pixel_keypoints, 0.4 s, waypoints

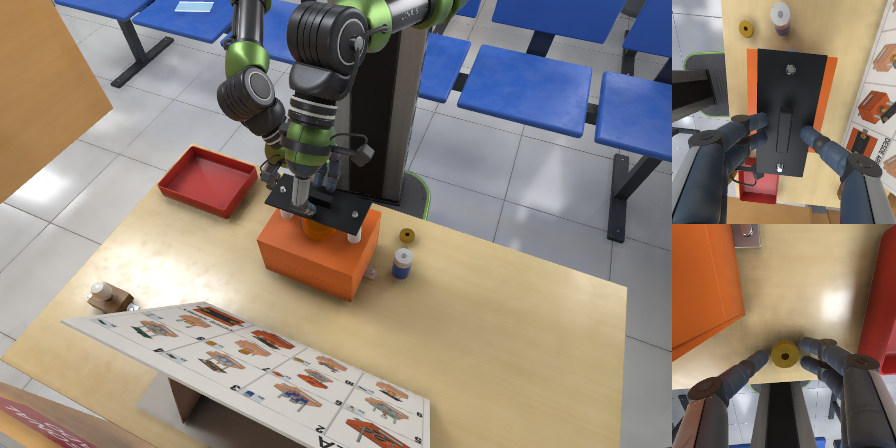R -95 -74 874, -4 55 83, -94 -31 17, 34, tips 0 -26 146, 12 26 147, -12 25 146. L -29 -46 643, 4 53 85, -40 78 -48, 35, tips 0 27 145, 12 -25 147, -12 -25 147. Base. Camera 693, -2 -57 -82

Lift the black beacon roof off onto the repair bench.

R451387500467453500442440501t500499500i500500500m500500500 L473374499476466508485443491t500487500i500509500m500509500 B500500500
